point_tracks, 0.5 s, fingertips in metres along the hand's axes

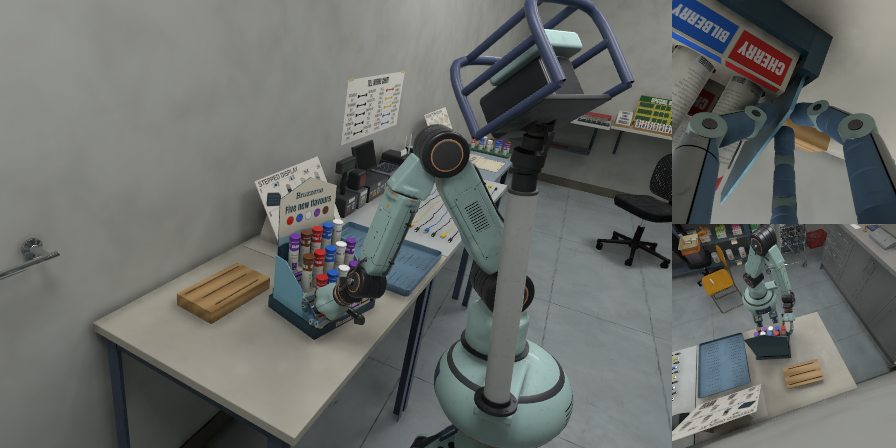R -67 240 1329, -55 41 73, -71 24 -67, 13, tips 0 -15 147, 12 7 146, -12 8 146. Base. Camera 853, 11 -90 -41
0: (334.4, 298.0, 1.241)
1: (314.7, 308.7, 1.340)
2: (305.9, 313.1, 1.318)
3 thumb: (0.000, -0.015, 0.147)
4 index: (0.012, 0.007, 0.146)
5 middle: (-0.012, 0.008, 0.146)
base: (0.000, 0.000, 0.000)

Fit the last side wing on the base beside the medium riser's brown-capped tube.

0: (337.9, 295.6, 1.230)
1: (317.9, 306.9, 1.328)
2: (308.8, 311.3, 1.306)
3 thumb: (0.000, -0.015, 0.146)
5 middle: (-0.012, 0.007, 0.146)
